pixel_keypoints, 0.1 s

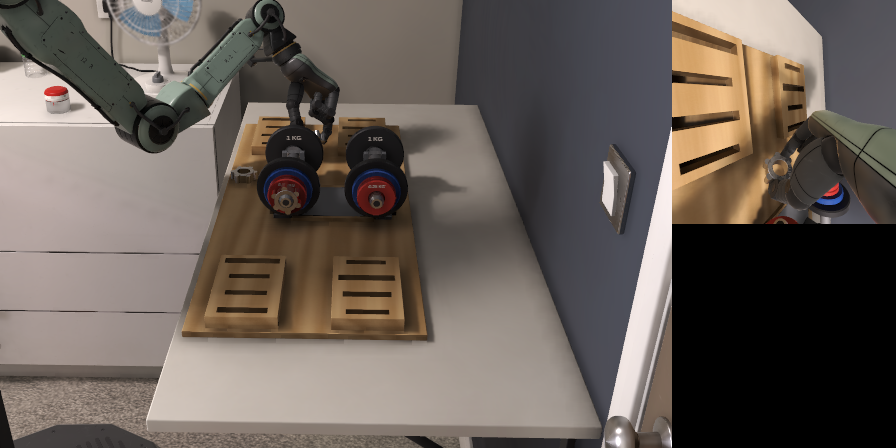R -49 -192 1732, 1 99 -16, 86 7 50, 21, tips 20 28 148, 21 82 150, 8 54 75, -14 52 67. Base. Camera 738, 1 -88 -48

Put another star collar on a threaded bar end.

R474289506469363500481366494t503528492i504473491m500499500r500499500 B500500500
